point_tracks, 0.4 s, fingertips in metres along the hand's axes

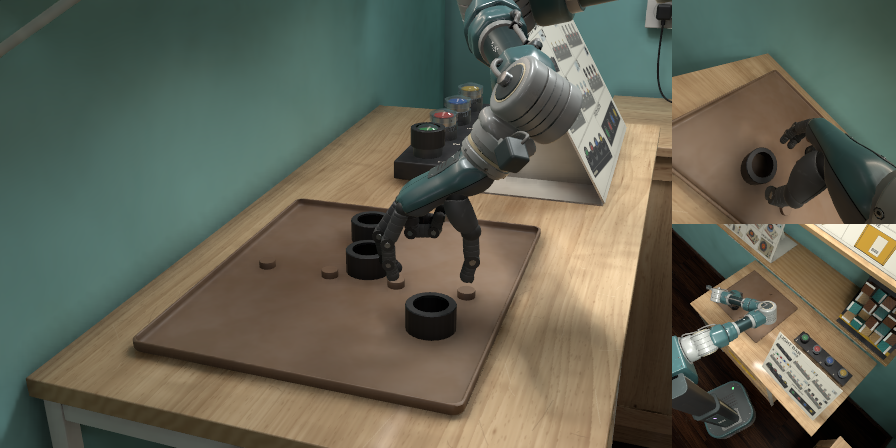R 106 51 955, 3 92 40, -97 -6 22, 67, tips 15 5 124, 23 87 125, 6 87 125, -10 40 66, -21 39 59. Base. Camera 494, -3 -92 -39
0: (430.3, 167.8, 0.907)
1: (467.0, 271.0, 0.945)
2: (390.6, 265.1, 0.964)
3 thumb: (0.015, 0.005, 0.124)
4 index: (0.023, 0.087, 0.125)
5 middle: (0.006, 0.087, 0.125)
6 ring: (-0.010, 0.040, 0.066)
7 little: (-0.021, 0.039, 0.059)
base: (0.000, 0.000, 0.000)

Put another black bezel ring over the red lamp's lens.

0: (430.6, 185.9, 0.900)
1: (467.4, 287.9, 0.941)
2: (389.8, 285.1, 0.952)
6 ring: (-0.010, 0.040, 0.065)
7 little: (-0.022, 0.039, 0.059)
